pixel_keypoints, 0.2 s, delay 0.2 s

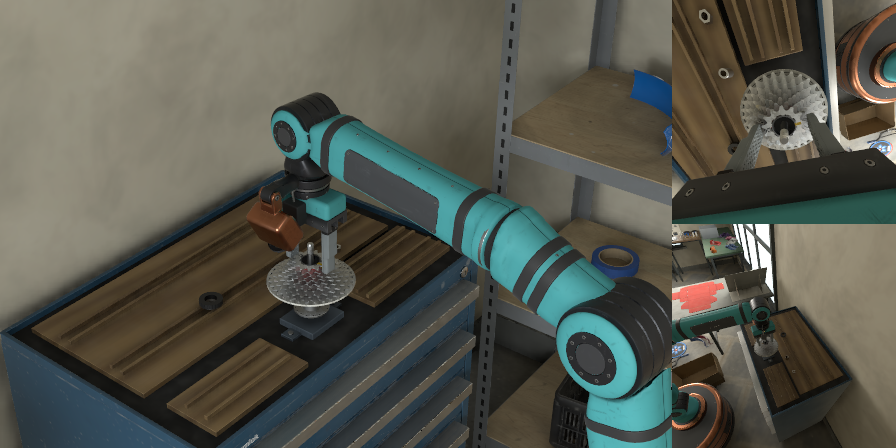R -40 50 1736, 1 85 52, 78 32 -54, 62. Camera 1073, -1 -85 -52

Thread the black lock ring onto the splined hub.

R467417490448507490490532491
